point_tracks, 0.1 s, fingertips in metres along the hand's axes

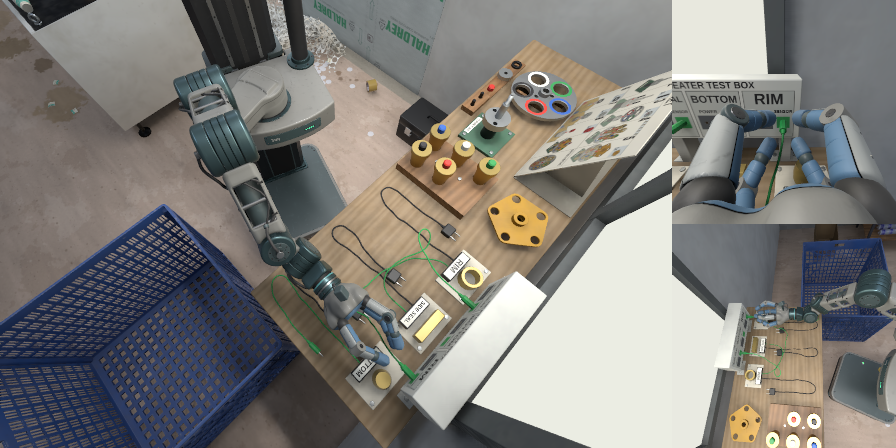R 103 252 621, 69 67 -26, -51 71 48, 37, tips 0 -28 158, 28 0 158, 0 28 158, -28 0 158. Base. Camera 834, -2 -39 -92
0: (344.3, 304.1, 0.652)
1: (394.8, 340.9, 0.607)
2: (378.0, 355.5, 0.635)
3 thumb: (0.000, -0.028, 0.158)
4 index: (0.028, 0.000, 0.158)
5 middle: (0.000, 0.028, 0.158)
6 ring: (-0.028, 0.000, 0.158)
base: (0.000, 0.000, 0.000)

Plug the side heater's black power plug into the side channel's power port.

0: (344.2, 301.0, 0.644)
1: (397.3, 336.6, 0.600)
2: (375.9, 354.1, 0.634)
3 thumb: (0.000, -0.039, 0.158)
4 index: (0.039, 0.000, 0.158)
5 middle: (0.000, 0.039, 0.158)
6 ring: (-0.039, 0.000, 0.158)
